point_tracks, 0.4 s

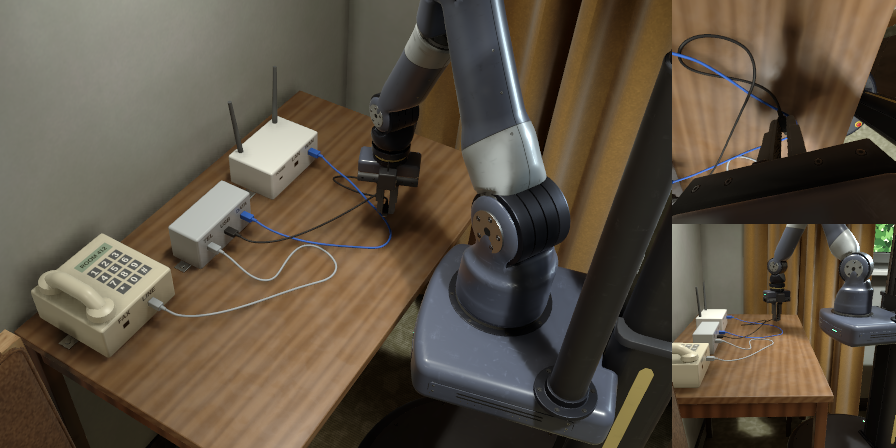R 96 -36 1489, -2 72 69, 99 12 -10, 11. Camera 1842, 2 -72 -69
0: (389.3, 155.5, 1.406)
1: (377.1, 203.5, 1.490)
2: (393.1, 205.4, 1.487)

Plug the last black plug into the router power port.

0: (360.1, 142.7, 1.411)
1: (353.4, 189.7, 1.499)
2: (361.5, 195.2, 1.488)
